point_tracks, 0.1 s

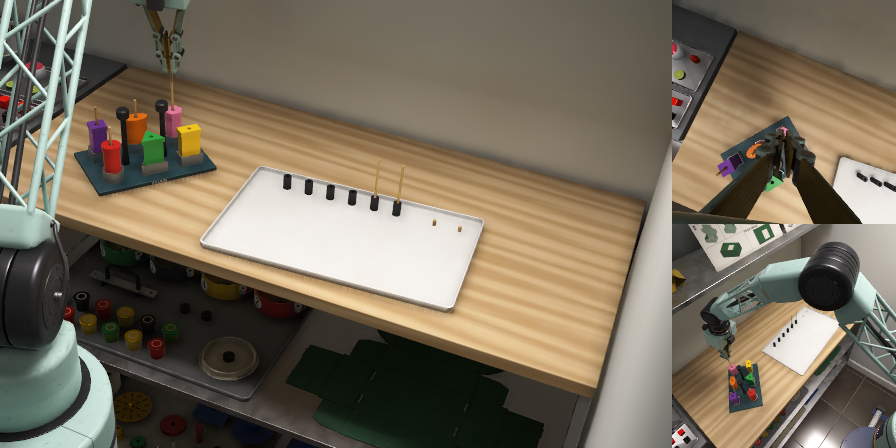R -362 -356 2062, -4 69 73, 99 14 -8, 4. Base. Camera 1987, 7 -82 -57
0: (164.4, 13.8, 1.975)
1: (164.3, 59.7, 2.063)
2: (174.9, 61.0, 2.061)
base: (0.000, 0.000, 0.000)

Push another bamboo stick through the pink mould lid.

0: (165.1, 24.6, 1.988)
1: (165.7, 69.7, 2.076)
2: (174.6, 70.8, 2.075)
